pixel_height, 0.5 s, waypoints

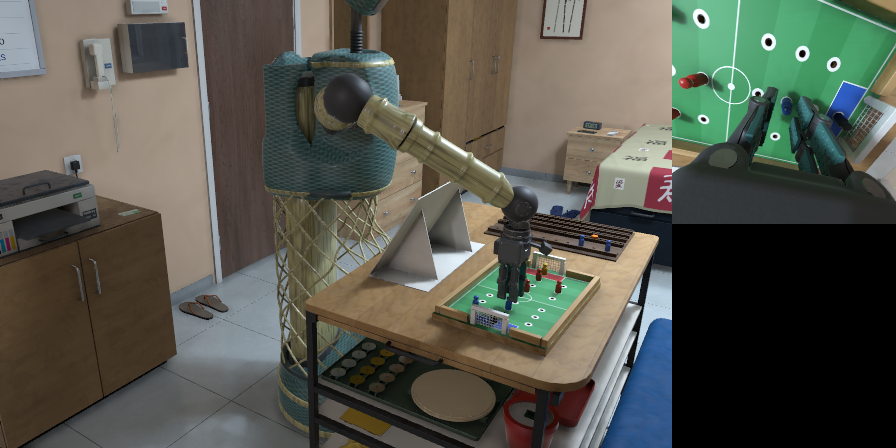R 437 680 1361, 0 100 0, -61 0 -79, 28. Base. Camera 749, 0 34 94, 100 1 0

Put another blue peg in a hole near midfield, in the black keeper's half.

R528262110500500500500 B500500500
